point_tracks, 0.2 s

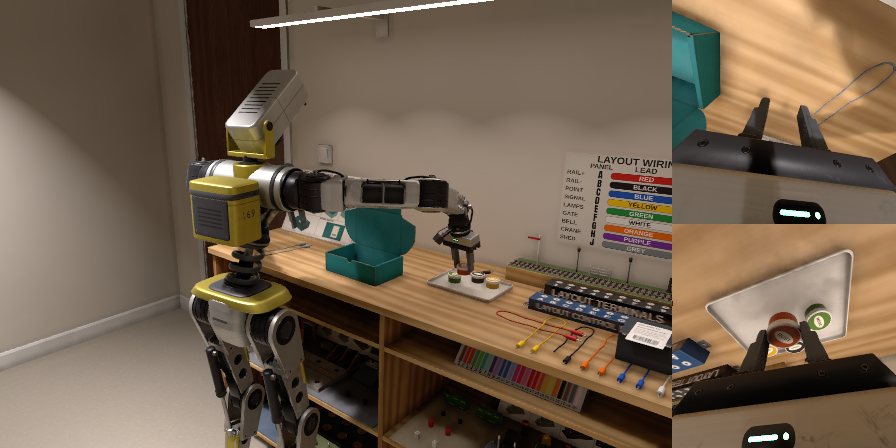R 412 135 1647, 20 89 40, -64 -20 74, 43. L -140 5 1943, 19 93 32, -80 -5 60, 40. Base. Camera 647, -1 -97 -26
0: (459.1, 231.9, 1.598)
1: (471.1, 267.4, 1.623)
2: (454.9, 262.4, 1.670)
10: (291.3, 194.5, 1.904)
11: (292.3, 224.0, 1.961)
12: (304.2, 224.8, 1.925)
base: (0.000, 0.000, 0.000)

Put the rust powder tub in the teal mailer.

0: (443.6, 224.2, 1.611)
1: (454.2, 259.2, 1.640)
2: (440.7, 255.4, 1.678)
10: (291.4, 194.6, 1.904)
11: (292.4, 224.0, 1.961)
12: (304.2, 224.8, 1.925)
